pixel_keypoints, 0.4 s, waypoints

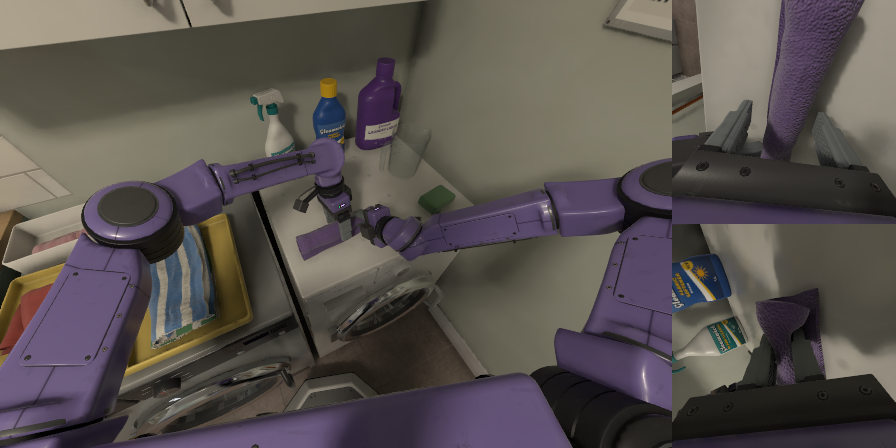R 69 -17 687, -41 -22 89, 27 90 35, 23. L 7 6 659, 15 70 69, -48 -56 67, 73. Base. Head -8 52. Camera 565, 0 -61 -79

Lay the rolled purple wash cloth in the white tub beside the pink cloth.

R548505500521482502525498498 L495461522495495518509523532 B500500501 E501500
